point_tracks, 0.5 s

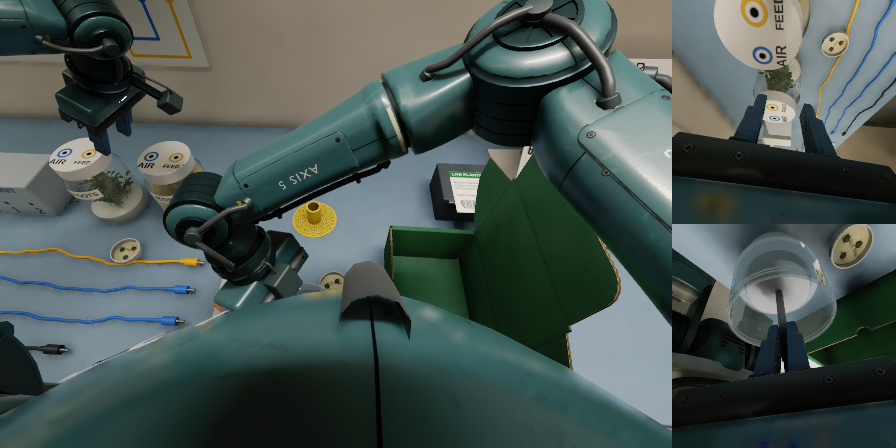R -51 130 436, 39 69 61, 47 -72 51, 9. L -367 -143 509, -46 40 79, -29 78 -56, 40. Base. Head 5 54. Camera 1413, 0 -58 -81
0: (252.1, 263.5, 0.363)
1: (293.5, 324.3, 0.429)
2: (304.3, 306.6, 0.444)
10: (102.5, 80.5, 0.414)
11: (99.3, 148.2, 0.492)
12: (124.7, 125.4, 0.526)
base: (0.000, 0.000, 0.000)
head: (0.088, 0.948)

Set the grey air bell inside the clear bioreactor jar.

0: (256.1, 273.0, 0.382)
1: (296.6, 327.3, 0.450)
2: (303.9, 315.0, 0.461)
head: (0.088, 0.947)
